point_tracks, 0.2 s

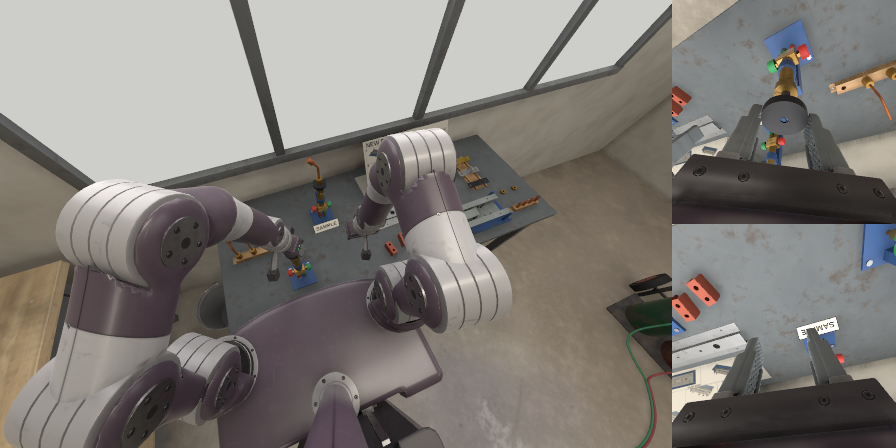R 74 34 801, -7 23 97, -98 19 -11, 51. L -136 77 708, 6 28 96, -96 -24 13, 50. Base. Camera 1728, 0 -50 -86
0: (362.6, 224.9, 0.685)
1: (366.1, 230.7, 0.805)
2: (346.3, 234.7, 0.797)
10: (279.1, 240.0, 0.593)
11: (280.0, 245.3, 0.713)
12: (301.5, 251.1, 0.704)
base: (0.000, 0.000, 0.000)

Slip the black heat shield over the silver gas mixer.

0: (362.6, 225.0, 0.685)
1: (366.1, 230.8, 0.805)
2: (346.3, 234.8, 0.797)
10: (279.3, 240.0, 0.594)
11: (281.8, 245.6, 0.713)
12: (300.2, 250.6, 0.705)
